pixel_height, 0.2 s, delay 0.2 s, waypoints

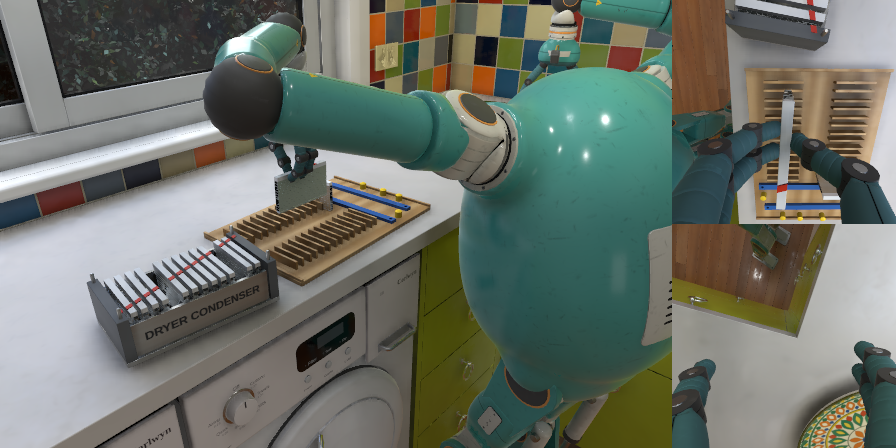R 516 324 1287, -1 100 0, -90 -1 43, 126, tips 0 -75 146, 12 74 147, -12 74 147. L -90 341 906, 0 100 0, -71 -1 70, 5, tips 0 13 145, 12 -9 146, -12 -10 146. Base. Camera 525, -1 45 89, 100 3 0

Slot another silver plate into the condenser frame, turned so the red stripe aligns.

R551100202500500500500 L278177184499463500495t500488495i500510496m500509496 B500500500
